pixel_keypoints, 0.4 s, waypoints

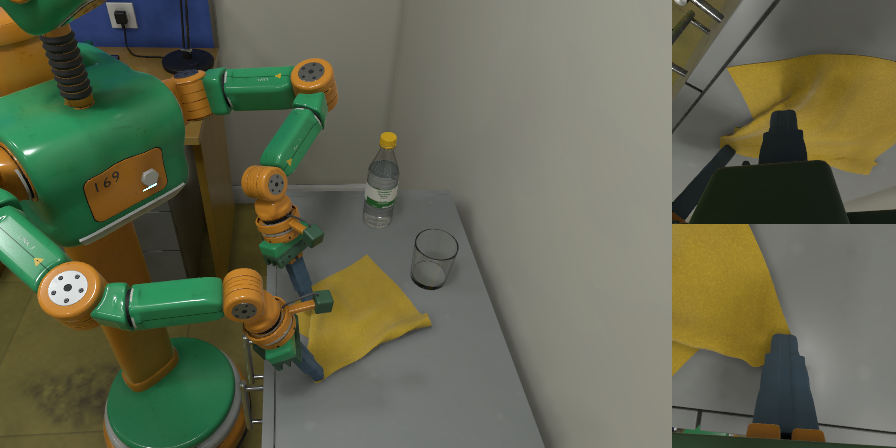R -32 236 794, 38 63 67, 13 68 -72, 0. L -49 129 861, 26 84 48, 61 -53 59, 0. Camera 738, 5 -72 -69

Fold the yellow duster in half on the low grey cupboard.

R445666501479711501480728501 L436543511459618516451630516
